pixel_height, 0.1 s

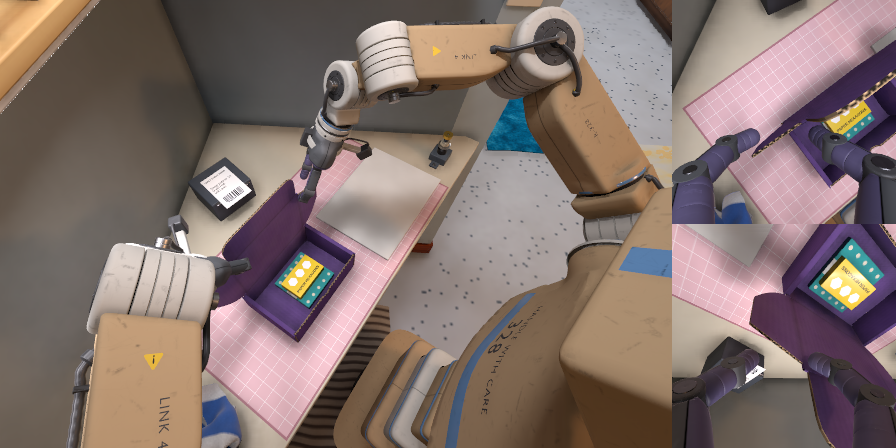R -66 523 402, -38 92 -7, 0 -8 -100, 43, tips 0 -30 146, 0 29 147. L -200 522 205, -7 92 38, 93 -7 35, 42, tips 0 30 146, 0 -29 146. Base. Camera 730, 0 86 51, 100 0 0

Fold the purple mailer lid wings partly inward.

R304190187499502499501t500500500i500500500 L222280188501497499501t500500500i500499500
